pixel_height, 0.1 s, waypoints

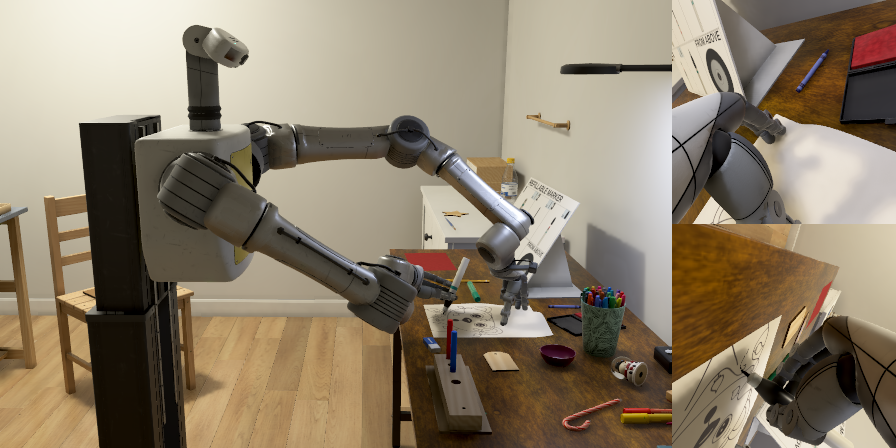R 284 575 1611, 92 36 16, -22 16 96, 14, tips 16 35 133, 24 65 135, 7 65 135, -12 63 131. L 442 608 1575, 2 100 2, -53 3 -85, 104, tips 9 8 133, 26 -113 135, 7 -111 135, -11 -44 71. Base. Camera 622, 0 23 97, 100 1 0

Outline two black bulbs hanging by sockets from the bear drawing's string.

R447295046500501501486t497530488i499484494m499490496r500496498 L513314008500500500496t501498500i500500500m499502502r500500500 B500499500
